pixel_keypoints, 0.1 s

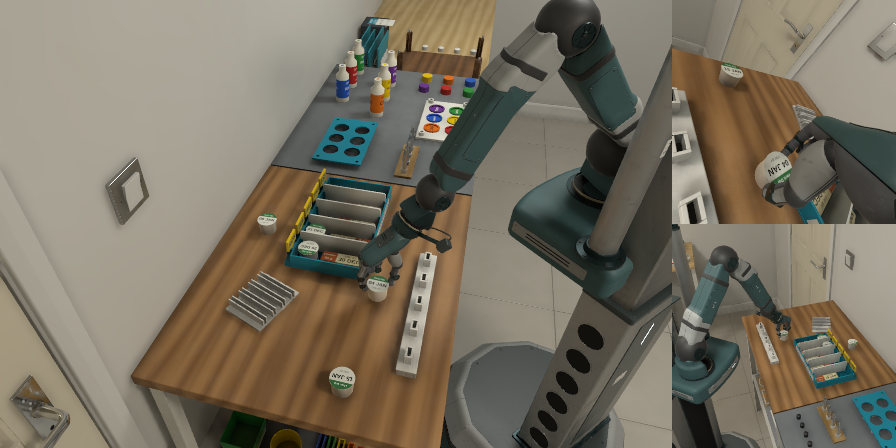R 88 127 1091, 1 77 64, -97 16 -17, 26, tips 15 17 124, 15 74 126, 7 44 66. Base. Camera 866, -1 -76 -65

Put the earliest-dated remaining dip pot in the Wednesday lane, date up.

R543499472548563473534567475t501508499i501492499m500500498
